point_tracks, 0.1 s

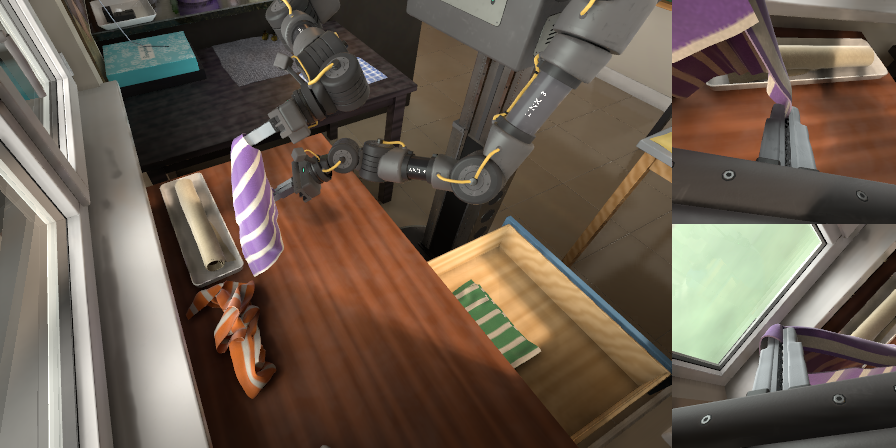R -166 -148 683, -87 46 17, -2 -38 92, 2. L -156 -72 951, -84 43 32, -14 -75 65, 2. Camera 1606, -1 -65 -76
0: (300.5, 108.1, 0.663)
1: (243.1, 143.0, 0.673)
2: (245.5, 140.8, 0.694)
10: (312.7, 172.1, 0.913)
11: (273.6, 191.5, 0.958)
12: (273.9, 197.5, 0.944)

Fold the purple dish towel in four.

0: (300.8, 109.1, 0.661)
1: (243.4, 144.0, 0.672)
2: (245.6, 142.0, 0.691)
10: (317.5, 162.2, 0.914)
11: (279.0, 183.6, 0.959)
12: (279.4, 189.0, 0.946)
